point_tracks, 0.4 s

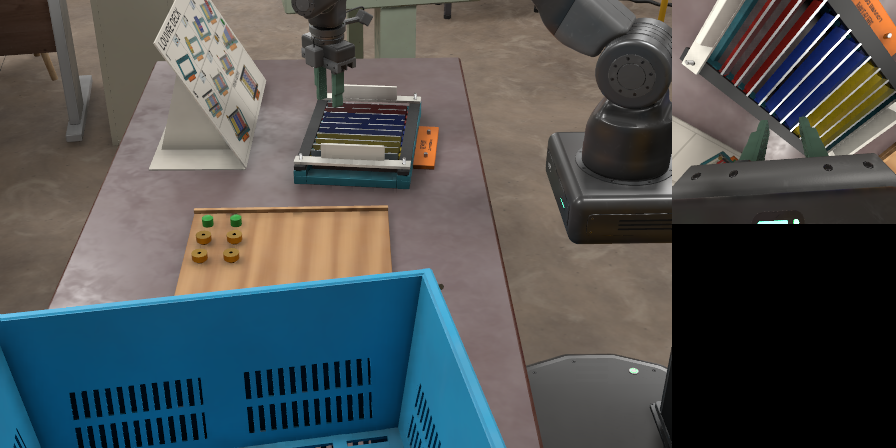R -13 -251 2005, 3 85 53, 64 39 -66, 38. Base. Camera 951, -2 -85 -53
0: (326.8, 38.3, 1.941)
1: (319.4, 91.2, 2.024)
2: (338.1, 100.4, 1.985)
base: (0.000, 0.000, 0.000)

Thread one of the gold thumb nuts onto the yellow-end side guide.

0: (304.4, 57.4, 1.863)
1: (292.5, 114.6, 1.935)
2: (321.1, 118.6, 1.918)
